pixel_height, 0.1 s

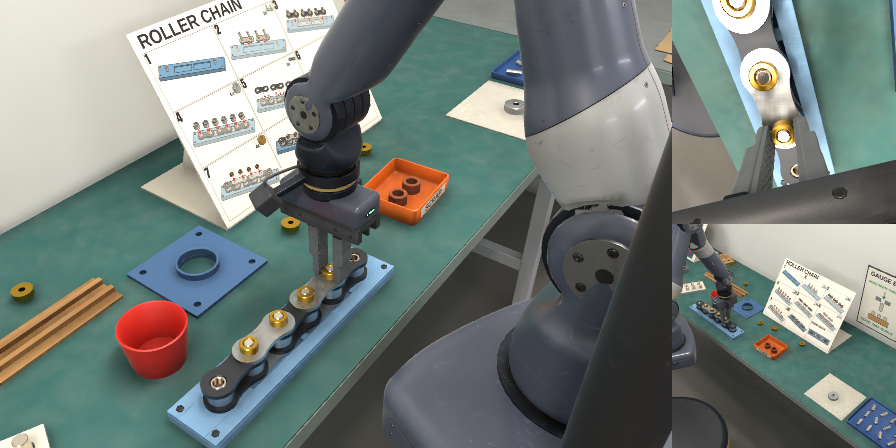R -8 529 607, 1 100 -1, -81 1 59, 20. Base. Camera 593, 0 61 80, 100 0 0

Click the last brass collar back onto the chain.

R329265064500500500490 B500500500
